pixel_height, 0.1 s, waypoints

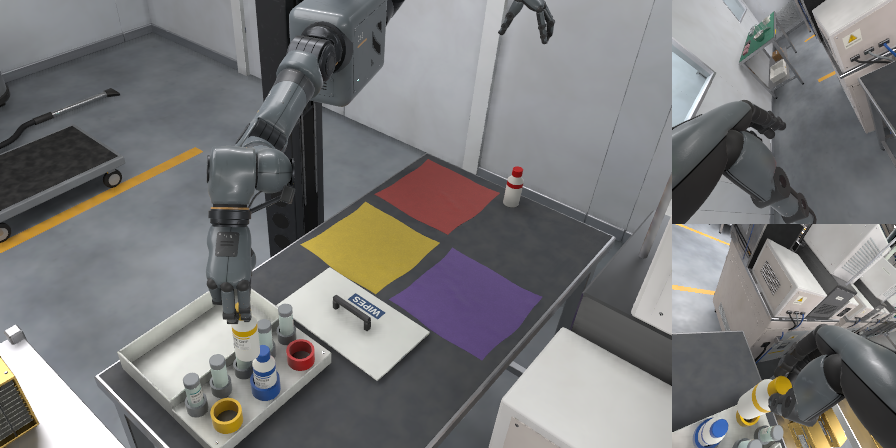R -151 741 708, 0 100 -2, -4 -2 -100, 18, tips 17 28 123, 25 63 125, 6 63 125, -13 42 57. L 514 680 1672, -1 100 0, -91 -1 41, 96, tips 17 13 122, 29 -106 123, 6 -107 125, -18 -107 121. Base. Camera 1039, 0 63 78, 100 0 0

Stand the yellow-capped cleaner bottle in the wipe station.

R212330273500506500486t502514497i499492498m500493498r500499501 L523033360500500499500
